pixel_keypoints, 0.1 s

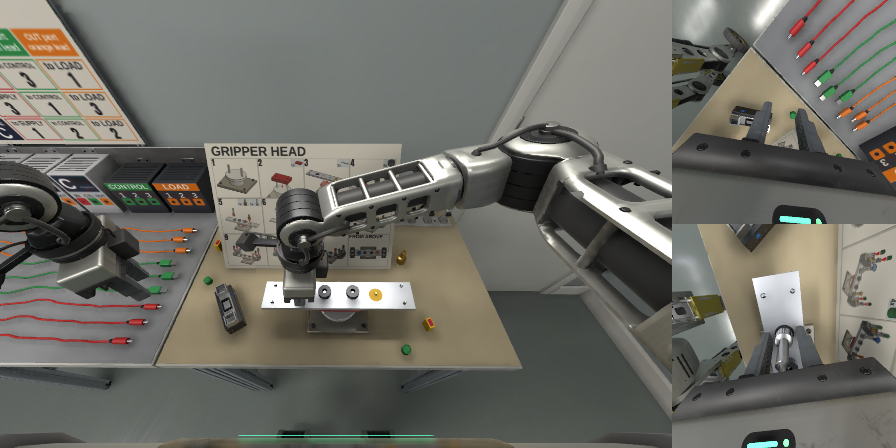R -71 131 442, -12 66 74, -7 -75 66, 33. L -350 107 399, 0 66 76, -54 -63 55, 34. Base. Head 0 49. Camera 1360, 0 -66 -75

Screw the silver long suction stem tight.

R454547495463617499463579499 L247529500304571500305606500 B500500500 E500500
